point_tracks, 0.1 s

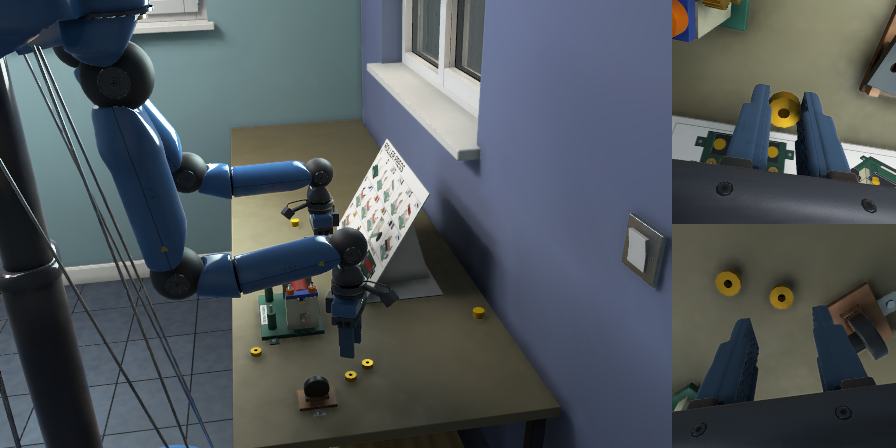R 30 247 1315, 3 91 42, -28 41 -87, 43. L -36 75 1688, 3 91 42, -17 -41 90, 23. Base. Camera 868, -3 -91 -42
0: (348.3, 292.8, 1.266)
1: (353.7, 334.7, 1.343)
2: (345.7, 352.3, 1.288)
10: (319.3, 210.0, 1.638)
11: (320.1, 248.0, 1.708)
12: (322.6, 255.4, 1.669)
base: (0.000, 0.000, 0.000)

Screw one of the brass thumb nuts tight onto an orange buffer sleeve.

0: (348.1, 295.8, 1.269)
1: (353.5, 337.4, 1.347)
2: (345.5, 355.0, 1.292)
10: (318.9, 206.2, 1.633)
11: (319.9, 245.0, 1.700)
12: (322.0, 251.4, 1.667)
